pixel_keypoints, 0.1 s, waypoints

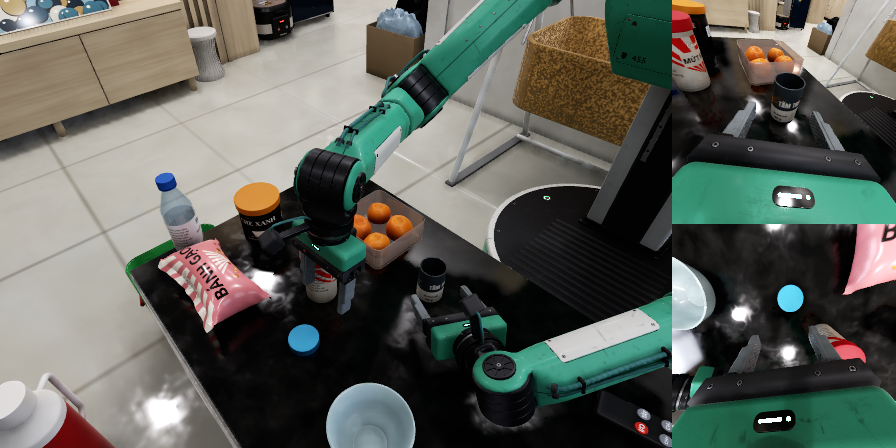R -16 107 670, -5 79 61, -70 -46 55, 72. L 183 130 729, -16 -40 90, 98 -15 11, 80. Camera 654, -4 -73 -68

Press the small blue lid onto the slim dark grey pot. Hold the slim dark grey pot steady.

R482533518498641516462592516 L634676498630602498576616498
